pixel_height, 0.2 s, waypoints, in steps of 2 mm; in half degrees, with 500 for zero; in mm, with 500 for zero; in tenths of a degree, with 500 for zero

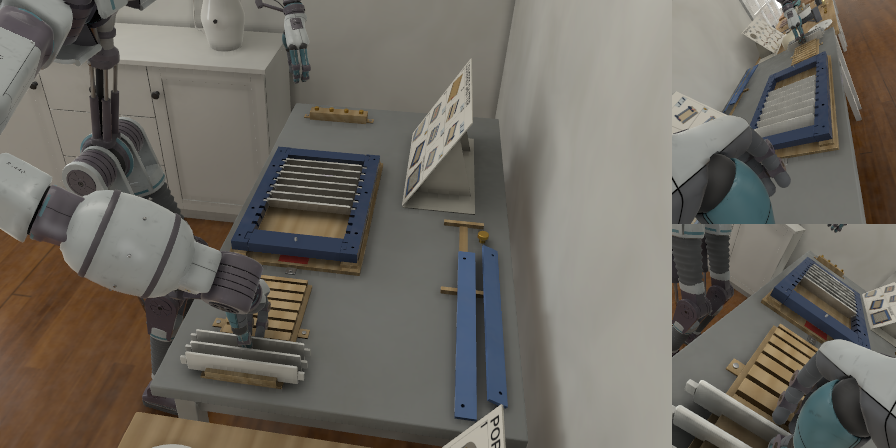R -165 884 838, -1 100 -6, 17 6 98, 12, tips 22 41 153, 30 74 154, 5 74 154. L -120 744 1805, 1 100 0, -31 0 95, 50, tips 22 -23 153, 29 -93 155, 6 -93 154. Base. Camera 1736, 0 59 81, 100 0 0

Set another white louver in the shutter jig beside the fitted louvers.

R248334426500500499497t500504500i500499500m500497500 L295071496500500500501t500501500 B500500500
